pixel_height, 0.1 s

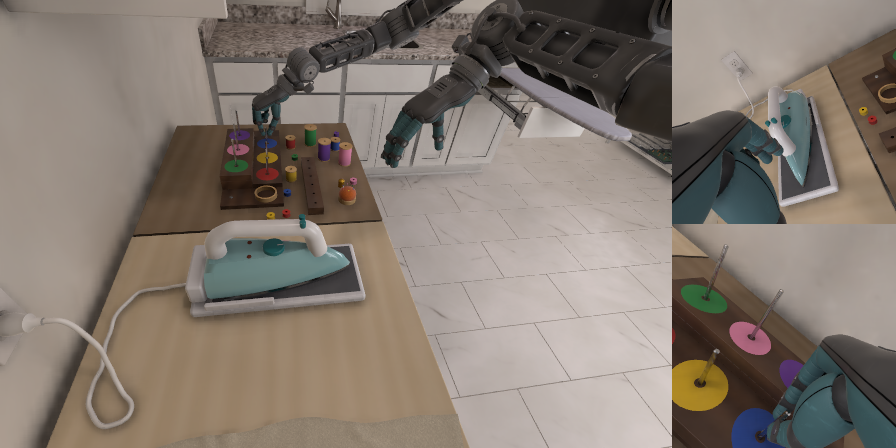R -188 500 950, -10 99 -5, -94 -12 -33, 0, tips 16 37 125, 17 55 126, 7 44 70, -10 41 61. L 165 313 554, 0 100 0, 91 0 41, 96, tips 15 12 123, 21 -106 124, 4 -106 125, -13 -107 122. Base. Camera 567, 4 68 73, 100 -6 0

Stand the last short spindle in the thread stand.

R265130068500500500502t500496500i500504500m500500500r500500500 Lt500500500 B500500500
